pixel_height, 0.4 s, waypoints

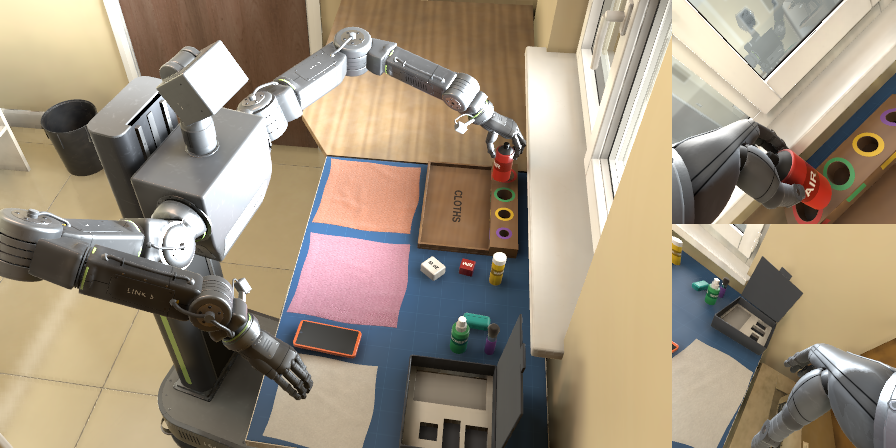R -140 1019 613, 0 100 0, 92 0 -38, 81, tips 13 -10 103, 18 89 104, 3 90 105, -11 90 102, -24 88 86. L 368 1111 1274, 16 99 -5, -95 17 27, 39, tips 13 -13 104, 18 -64 106, 3 -64 105, -11 -57 102, -23 -59 92. Base. Camera 1247, -3 72 69, 100 5 0

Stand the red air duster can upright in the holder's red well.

R281373228 L508149120501490500486t501481496i499511498m500507498r500501500l500500500 B500500500
